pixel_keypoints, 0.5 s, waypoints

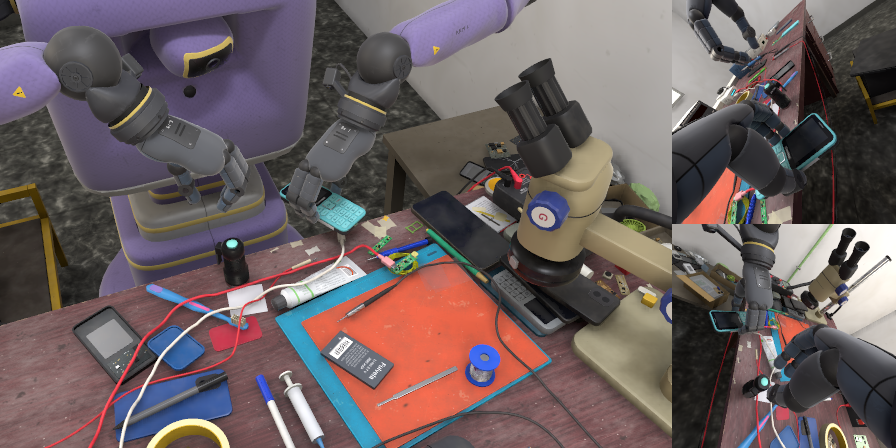R -148 -34 768, -1 71 70, 99 9 -8, 22, tips 16 21 106, 26 59 107, 7 59 107. L -18 -34 902, -4 75 66, 61 -51 61, 47, tips 17 -10 105, 26 -72 106, 7 -72 106. Camera 1413, 0 -72 -70

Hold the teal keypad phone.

R458326564446447554476447559t500500500i500500500m500500500 L495327536506426524474441546t500482498i500514498m500508499
